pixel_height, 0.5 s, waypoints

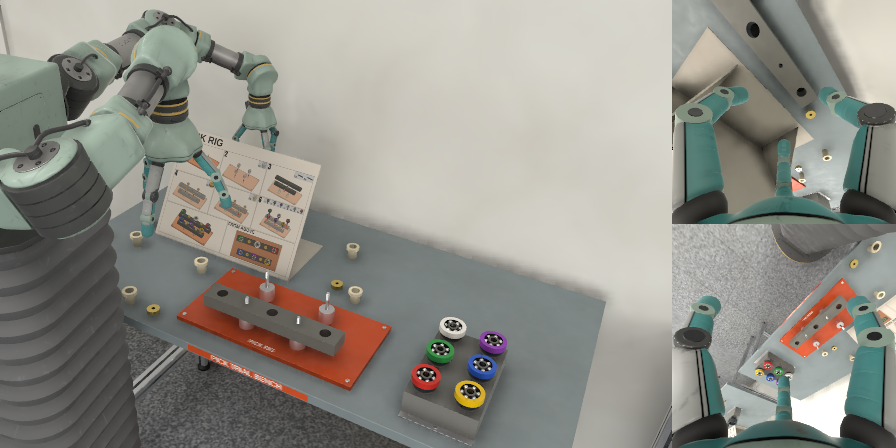R -226 525 905, 0 100 0, 29 0 96, 142, tips 0 -82 147, 71 41 147, -71 41 147. L -166 787 1651, -1 100 -1, 59 1 81, 88, tips 0 52 147, 45 -26 146, -45 -26 147. Base. Camera 971, 3 52 86, 100 -6 0

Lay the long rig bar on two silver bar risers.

R174203446 L227181072500482500501t500500500i500500501m500500500
